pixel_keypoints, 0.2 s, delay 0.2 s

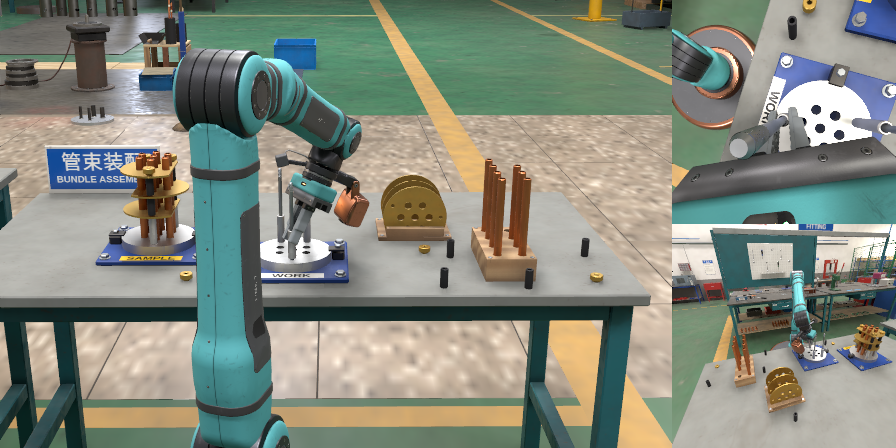R -89 24 1794, -40 91 5, -51 -27 82, 14. Base. Camera 680, 0 -95 -32

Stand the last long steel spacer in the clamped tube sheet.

R479439501457521504452517498 B500500500
